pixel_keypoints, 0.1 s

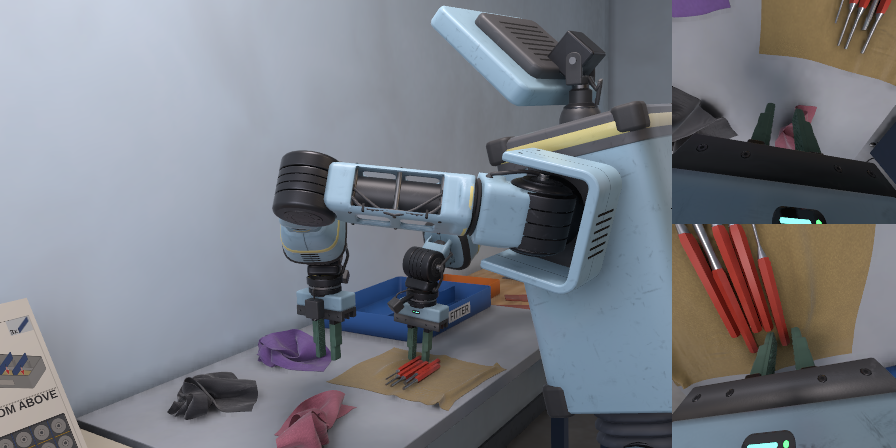R 183 291 1590, -3 98 20, -82 -14 56, 21. L -15 249 1400, 5 99 15, 79 5 -61, 26. Base. Camera 534, -5 -99 -14

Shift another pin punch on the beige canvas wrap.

R584613500589694499573687499 L488600500 B500500500
